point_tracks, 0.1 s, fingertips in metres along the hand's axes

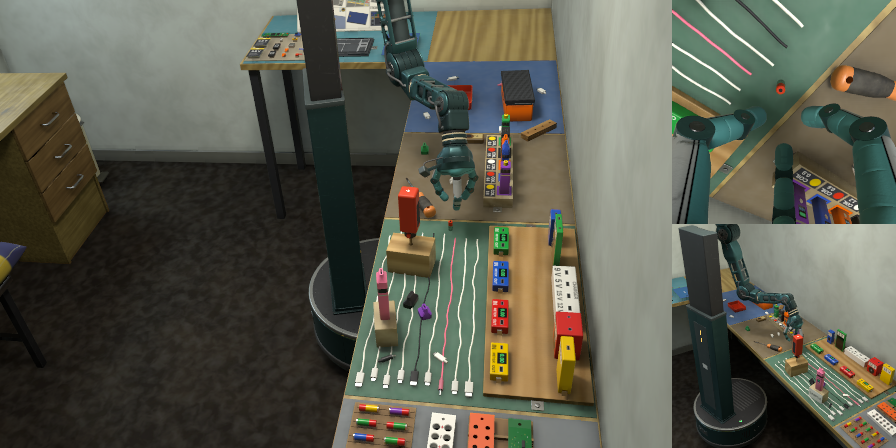R 304 -65 1767, 11 78 61, 4 -62 78, 38, tips 0 -27 152, 24 14 152, -24 14 153. Base. Camera 1148, -10 -79 -61
0: (454.2, 157.9, 1.693)
1: (455.6, 204.3, 1.744)
2: (453.3, 190.8, 1.789)
3 thumb: (0.000, -0.027, 0.152)
4 index: (0.024, 0.014, 0.152)
5 middle: (-0.024, 0.014, 0.153)
base: (0.000, 0.000, 0.000)

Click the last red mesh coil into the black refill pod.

0: (449.5, 165.5, 1.694)
1: (451.2, 211.9, 1.744)
2: (448.8, 198.3, 1.790)
5 middle: (-0.023, 0.013, 0.152)
